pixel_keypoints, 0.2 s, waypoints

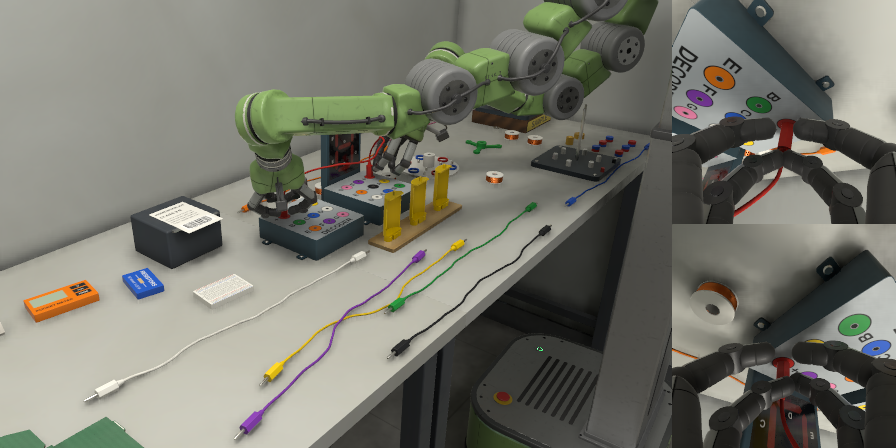R 104 -124 1400, -46 80 39, 9 47 -88, 12, tips 18 -14 131, 18 14 130, -18 11 145, -18 2 140. L -97 -33 1190, 4 51 86, -99 14 -4, 12, tips 18 14 131, 18 -14 130, -18 -6 144, -18 5 144. Base. Camera 560, 0 -90 -43

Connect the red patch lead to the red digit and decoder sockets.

R571339499541403501543414497t500500499i500500500m500487495r500507497 L439416504437475503457471503t500501499i500500500m500518491r500491494 B500500500
